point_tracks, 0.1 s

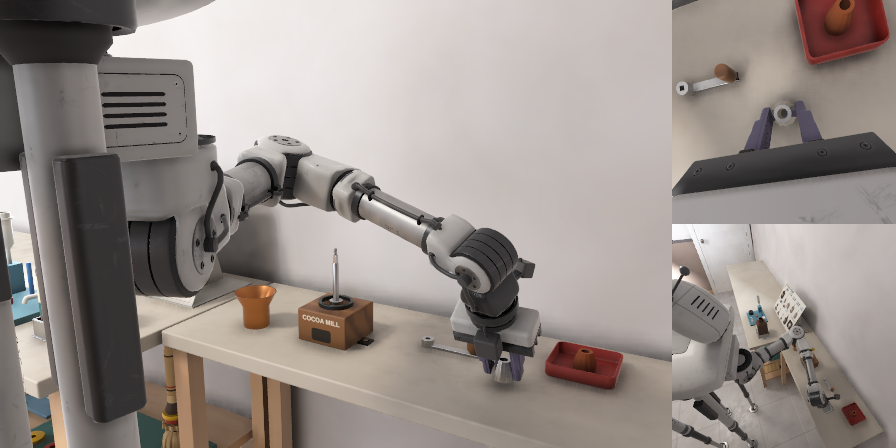R 248 213 866, 28 75 60, 84 11 -53, 33. Base. Camera 425, -1 -98 -21
0: (492.5, 313.4, 0.794)
1: (484.7, 362.1, 0.880)
2: (520.0, 370.6, 0.852)
base: (0.000, 0.000, 0.000)

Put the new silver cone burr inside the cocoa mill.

0: (493.9, 284.7, 0.785)
1: (496.6, 339.0, 0.862)
2: (510.3, 342.0, 0.852)
